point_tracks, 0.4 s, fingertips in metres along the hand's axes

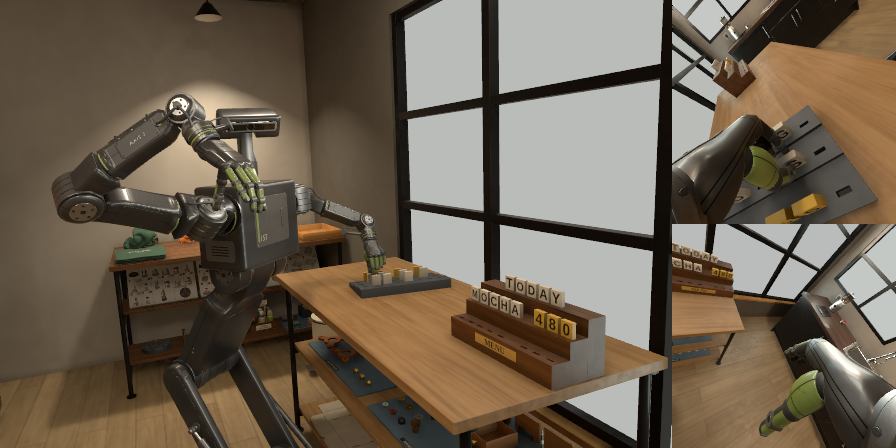R -200 -38 998, 6 99 15, 88 2 -48, 96, tips 15 -12 123, 21 106 124, 4 106 125, -13 107 122, -28 104 102. L 146 202 1969, 6 99 9, -23 -7 97, 7, tips 15 -30 124, 15 -62 126, 7 -43 74, -10 -41 66, -21 -39 60. Base. Camera 566, -6 -99 -15
0: (232.1, 145.2, 0.980)
1: (215.7, 204.4, 1.026)
2: (260.1, 204.5, 0.970)
3 thumb: (0.015, -0.012, 0.123)
4 index: (0.021, 0.106, 0.124)
5 middle: (0.004, 0.106, 0.125)
6 ring: (-0.013, 0.107, 0.122)
7 little: (-0.028, 0.104, 0.102)
10: (369.5, 243.6, 1.959)
11: (370.1, 272.4, 1.983)
12: (372.1, 273.6, 1.956)
13 thumb: (0.015, -0.030, 0.124)
14 index: (0.015, -0.062, 0.126)
15 middle: (0.007, -0.043, 0.074)
16 ring: (-0.010, -0.041, 0.066)
17 little: (-0.021, -0.039, 0.060)
base: (0.000, 0.000, 0.000)

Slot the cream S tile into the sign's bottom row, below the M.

0: (232.0, 145.2, 0.980)
1: (215.6, 204.4, 1.025)
2: (259.9, 204.6, 0.970)
10: (369.2, 243.9, 1.959)
11: (370.1, 272.9, 1.979)
12: (371.6, 273.8, 1.960)
13 thumb: (0.015, -0.036, 0.124)
14 index: (0.016, -0.052, 0.126)
16 ring: (-0.010, -0.041, 0.065)
